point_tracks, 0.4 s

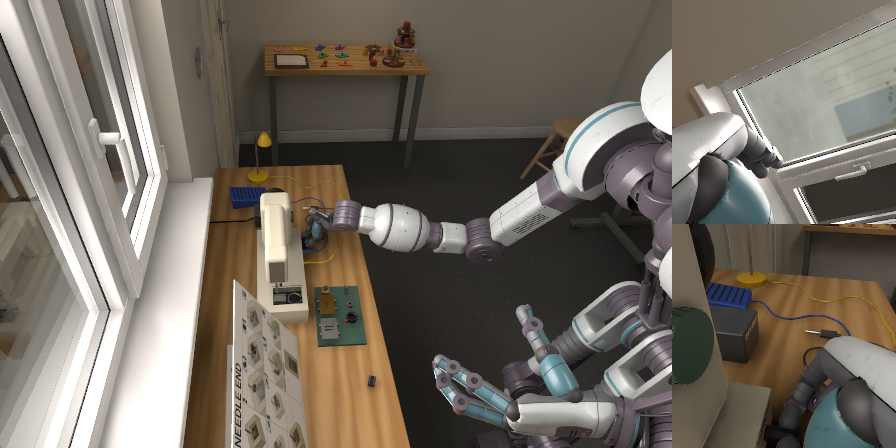R -101 59 1648, -51 71 48, -3 -58 82, 0, tips 22 42 133, 28 69 136, 9 56 79. L 209 165 663, -47 -63 61, 86 -47 18, 119, tips 21 14 152, 30 -130 154, 6 -130 154. Base. Camera 1136, 5 -76 -65
0: (322.9, 215.1, 1.590)
1: (305.6, 241.9, 1.640)
2: (305.7, 238.4, 1.656)
3: (0.022, 0.042, 0.133)
4: (0.028, 0.069, 0.136)
5: (0.009, 0.056, 0.079)
10: (549.9, 417.3, 0.590)
11: (524.7, 315.9, 0.676)
12: (444.3, 367.4, 0.651)
13: (0.021, 0.014, 0.152)
14: (0.030, -0.130, 0.154)
15: (0.006, -0.130, 0.154)
base: (0.000, 0.000, 0.000)

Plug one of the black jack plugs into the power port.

0: (322.8, 215.2, 1.590)
1: (305.5, 242.2, 1.638)
2: (305.6, 238.2, 1.657)
3: (0.022, 0.040, 0.133)
4: (0.028, 0.071, 0.137)
10: (549.9, 417.3, 0.590)
11: (524.8, 315.9, 0.676)
12: (444.3, 367.4, 0.650)
13: (0.021, 0.013, 0.152)
base: (0.000, 0.000, -0.001)
